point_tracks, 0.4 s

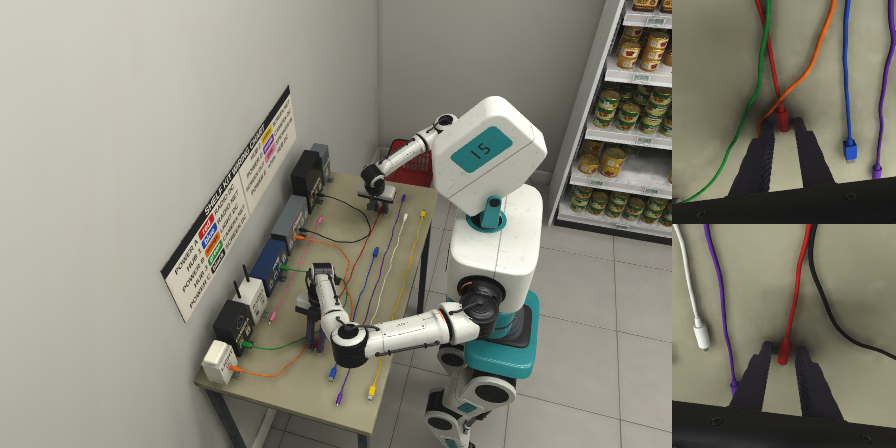R 170 -58 2005, 19 40 90, -93 -23 30, 29. L -62 369 1616, -8 89 45, 91 25 -32, 24. Base. Camera 1431, -6 -69 -72
0: (376.3, 193.4, 1.897)
1: (386.4, 209.0, 1.998)
2: (374.1, 206.2, 2.012)
10: (317.3, 312.7, 1.562)
11: (321.2, 347.4, 1.608)
12: (307.9, 342.6, 1.623)
base: (0.000, 0.000, 0.000)

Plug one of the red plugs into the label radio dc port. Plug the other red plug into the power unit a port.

0: (376.3, 193.4, 1.897)
1: (386.4, 209.0, 1.998)
2: (374.0, 206.2, 2.012)
10: (319.9, 309.0, 1.570)
11: (323.7, 343.6, 1.617)
12: (310.6, 338.9, 1.632)
